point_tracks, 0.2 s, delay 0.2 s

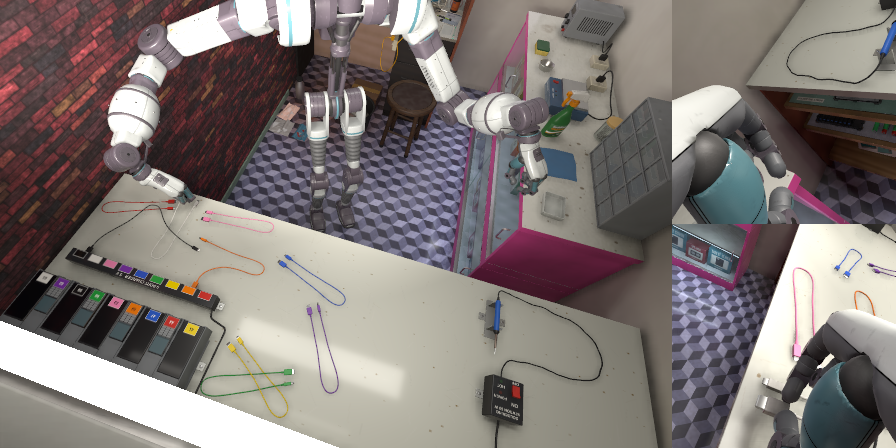R -582 -96 1264, -3 41 91, 91 39 -15, 2, tips 25 42 133, 27 73 135, 9 56 78. L 624 -130 1152, -3 50 87, -54 -74 40, 2, tips 24 -42 133, 27 -75 135, 9 -54 93. Base. Camera 1102, 5 -50 -86
0: (168.5, 181.5, 1.154)
1: (179.8, 196.8, 1.265)
2: (184.5, 199.0, 1.262)
3: (0.025, 0.042, 0.133)
4: (0.027, 0.073, 0.135)
5: (0.009, 0.056, 0.078)
10: (533.9, 163.0, 1.048)
11: (512.3, 183.4, 1.156)
12: (517.2, 187.9, 1.147)
13: (0.024, -0.042, 0.133)
14: (0.027, -0.075, 0.135)
15: (0.009, -0.054, 0.093)
base: (0.000, 0.000, 0.000)

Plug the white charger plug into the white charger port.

0: (158.2, 171.5, 1.088)
1: (171.2, 189.3, 1.198)
2: (175.3, 192.0, 1.194)
3: (0.025, 0.048, 0.131)
4: (0.028, 0.069, 0.132)
5: (0.009, 0.056, 0.079)
10: (533.8, 163.0, 1.049)
11: (512.2, 183.5, 1.157)
12: (517.2, 188.0, 1.148)
14: (0.026, -0.075, 0.135)
